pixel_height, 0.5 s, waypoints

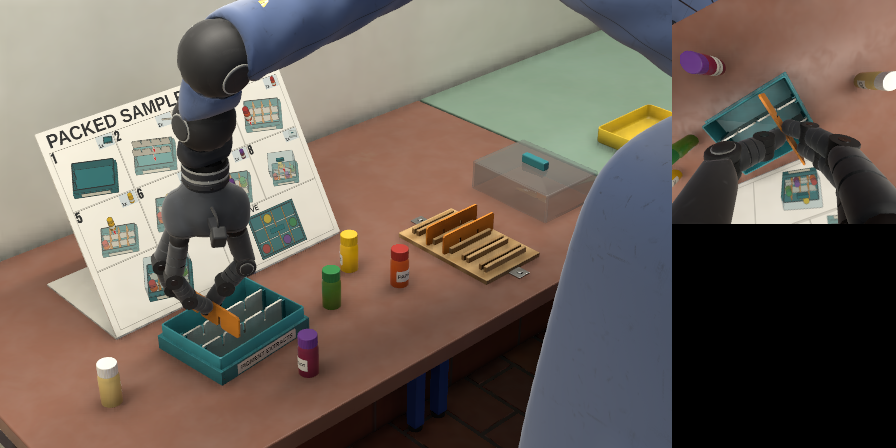R -184 826 1244, -6 100 6, -97 -5 -24, 4, tips 0 -9 175, 15 6 176, -15 29 178. Camera 916, -1 50 87, 100 2 0

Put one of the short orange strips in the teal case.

R209300080500500500496t500504498i500491496m500500500
